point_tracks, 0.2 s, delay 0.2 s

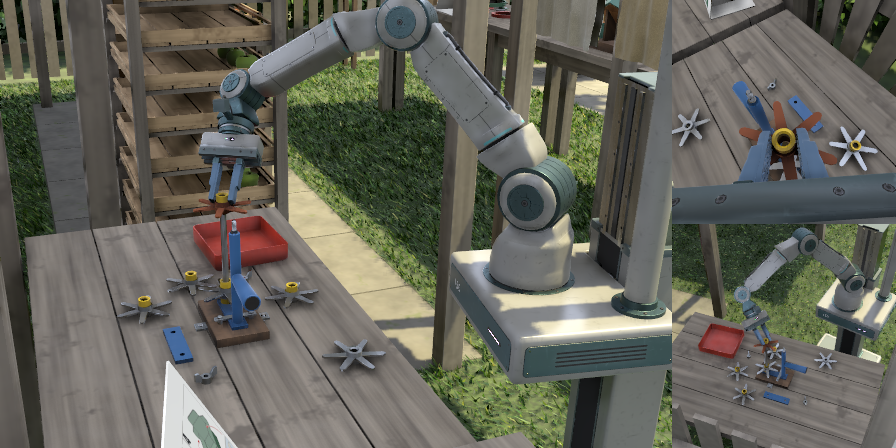R -210 -52 1569, -13 92 -37, -98 -7 16, 26. Camera 791, 1 -93 -38
0: (232.8, 137.9, 1.613)
1: (233.6, 195.9, 1.566)
2: (209.9, 194.3, 1.573)

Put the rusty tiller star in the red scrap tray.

0: (237.3, 116.0, 1.638)
1: (232.3, 172.2, 1.591)
2: (214.1, 170.5, 1.599)
